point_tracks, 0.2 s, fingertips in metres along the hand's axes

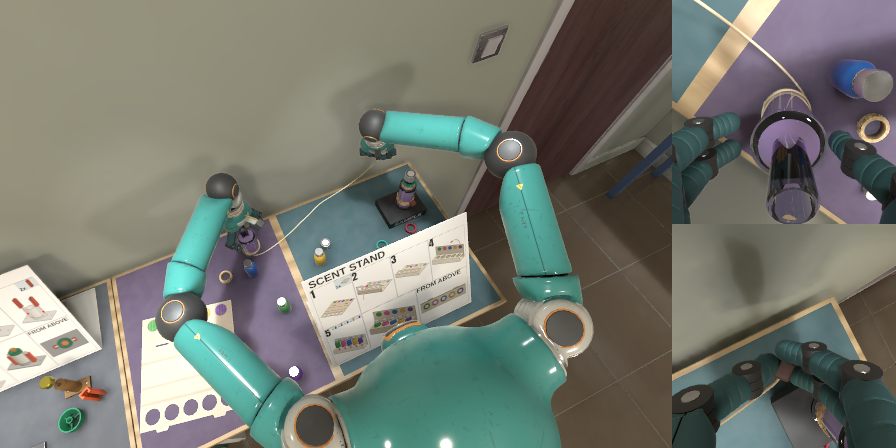R 127 -207 1083, 16 9 98, 98 -8 -16, 2, tips 0 -13 145, 12 2 144, -12 11 147. L -255 33 1054, 3 49 87, -46 78 -42, 66, tips 0 43 146, 12 -41 147, -12 -41 147. Base. Camera 1022, -3 -49 -87
0: (375.9, 139.9, 0.965)
1: (374.5, 153.0, 1.085)
2: (381.9, 152.1, 1.082)
3 thumb: (0.000, -0.013, 0.145)
4 index: (0.012, 0.002, 0.144)
5 middle: (-0.012, 0.011, 0.147)
10: (234.6, 213.0, 0.950)
11: (237.2, 246.8, 1.036)
12: (254.2, 222.8, 1.073)
13 thumb: (0.000, 0.043, 0.146)
14 index: (0.012, -0.041, 0.147)
15 middle: (-0.012, -0.041, 0.147)
base: (0.000, 0.000, 0.000)

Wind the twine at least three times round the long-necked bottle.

0: (375.9, 139.9, 0.965)
1: (374.8, 152.9, 1.085)
2: (381.6, 152.1, 1.082)
3 thumb: (0.000, -0.005, 0.142)
4 index: (0.012, 0.001, 0.144)
5 middle: (-0.012, -0.003, 0.140)
10: (234.2, 213.5, 0.948)
11: (237.9, 245.9, 1.036)
12: (253.0, 224.7, 1.069)
13 thumb: (0.000, 0.038, 0.146)
14 index: (0.012, -0.036, 0.147)
15 middle: (-0.012, -0.036, 0.147)
